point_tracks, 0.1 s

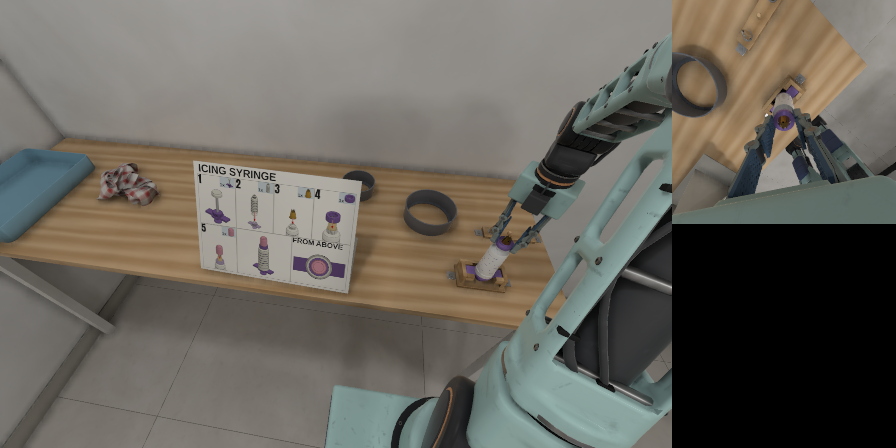R 393 34 656, 0 65 76, 72 52 -45, 33. Base. Camera 700, 0 -65 -76
0: (534.7, 200.6, 0.565)
1: (495.6, 231.8, 0.668)
2: (518.7, 244.5, 0.644)
base: (0.000, 0.000, 0.000)

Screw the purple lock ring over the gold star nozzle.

0: (533.7, 202.0, 0.568)
1: (502.6, 236.1, 0.664)
2: (509.8, 242.1, 0.653)
